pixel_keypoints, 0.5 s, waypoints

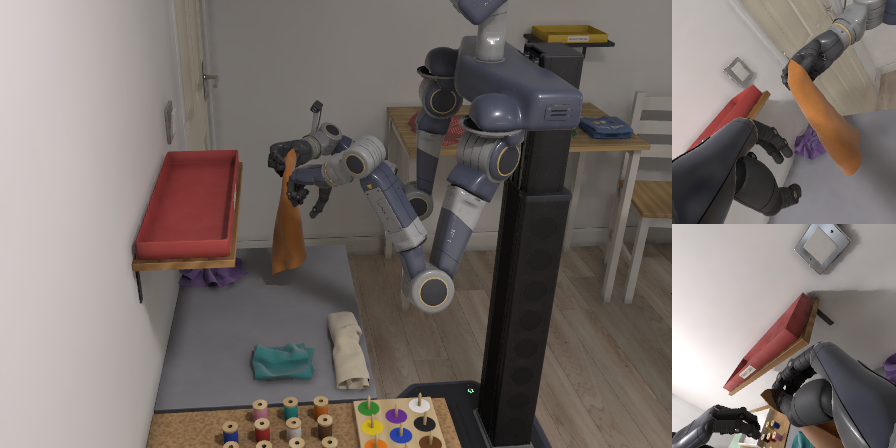R -120 -145 1673, 9 44 -89, -100 4 -8, 0, tips 15 45 122, 23 54 125, 5 51 124, -10 43 56, -22 42 51. L -67 -39 1557, -26 78 58, 70 56 -45, 33, tips 15 -23 125, 24 -71 126, 6 -71 126, -10 -40 66, -21 -39 60. Base. Camera 942, 0 -90 -44

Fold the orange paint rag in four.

R450375505455402506447402506t502519491i498488495m500491495r500500500l500500500 L473433492480499507459479504t500500500i500499500m500500500r500500499l500500500 B500500500
